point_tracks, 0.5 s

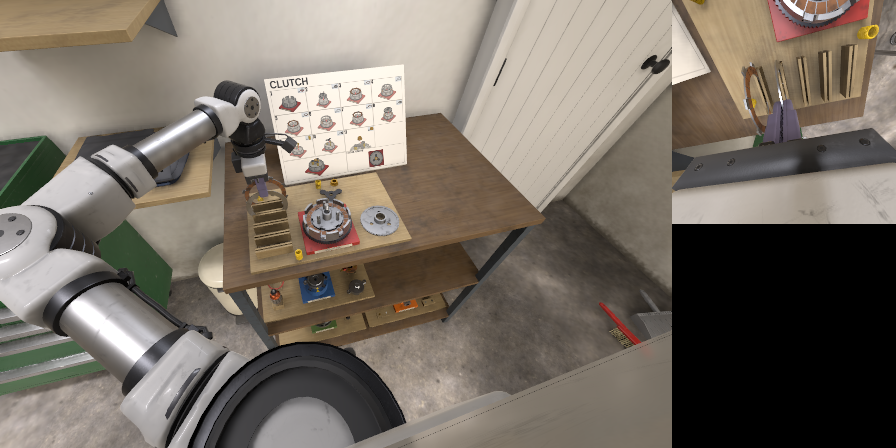R -182 -83 667, 0 64 77, 25 75 -62, 1. Camera 582, 0 -64 -77
0: (250.5, 149.2, 0.575)
1: (261.8, 187.1, 0.674)
2: (262.5, 192.8, 0.661)

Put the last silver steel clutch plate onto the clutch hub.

0: (261.3, 125.1, 0.510)
1: (265.7, 166.0, 0.615)
2: (267.7, 172.4, 0.606)
